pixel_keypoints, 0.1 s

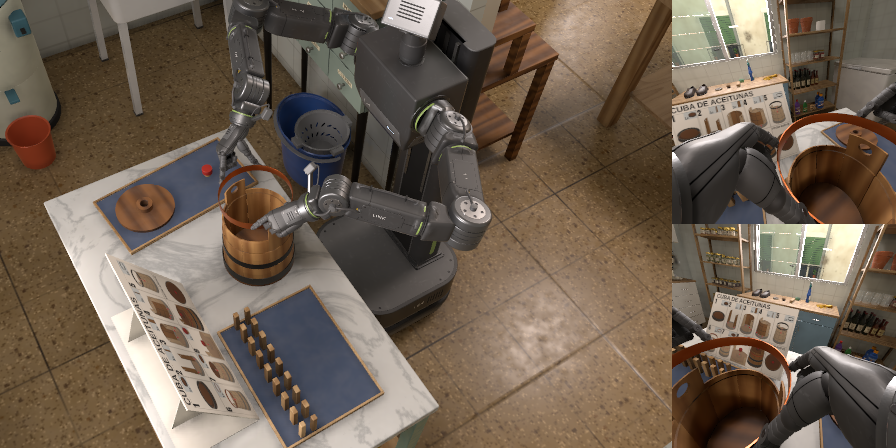R -234 -124 1750, 25 87 43, -84 41 -35, 62, tips 12 -12 103, 13 89 104, 5 37 62, -8 34 55, -18 32 50. L -148 -13 1677, -35 11 93, 83 -43 36, 62, tips 13 12 103, 13 -89 104, 5 -36 63, -9 -34 55, -18 -33 50. Base. Camera 1637, 6 -58 -82

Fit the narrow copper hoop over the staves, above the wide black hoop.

R390360506416421504392436507t512514504i502492503m500500500r500500500l500500500 L451484509448483507423501510t508488503i503513504m500500500r500500500l501500499 B500500500
